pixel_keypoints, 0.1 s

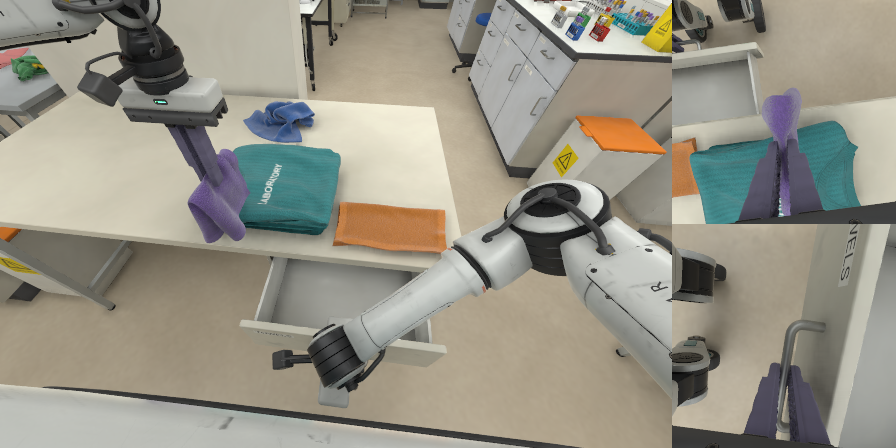R 5 299 566, 2 50 87, 11 -86 49, 11. L -229 -86 479, 0 62 78, -99 -9 7, 10. Base. Head 6 52. Camera 1364, 0 -62 -78

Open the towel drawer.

R501705494501716498501701489 L345336499368428499381430499 B500500500
